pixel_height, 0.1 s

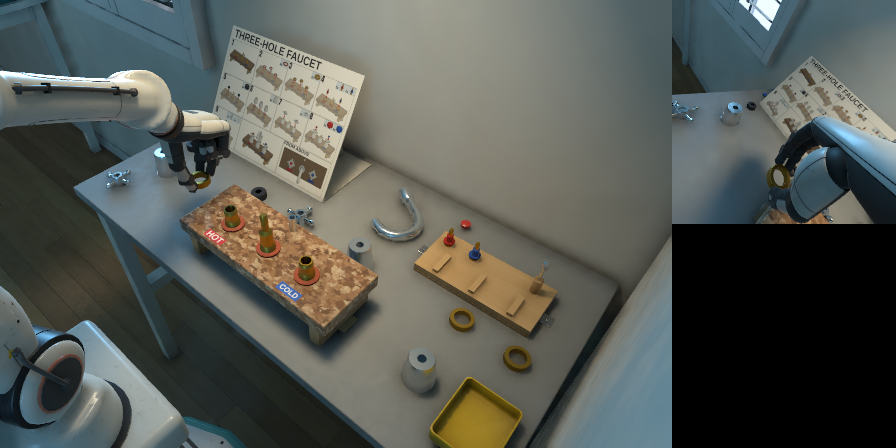R -293 648 811, 0 100 1, 28 -1 96, 36, tips 21 38 176, 34 95 178, 9 95 178, -14 61 80, -31 60 72. Base. Camera 777, 0 70 71, 100 1 0

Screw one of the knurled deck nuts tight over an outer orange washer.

R204177146499491501485t502512497i499493498m500493498r500500500l501499500 B500500500
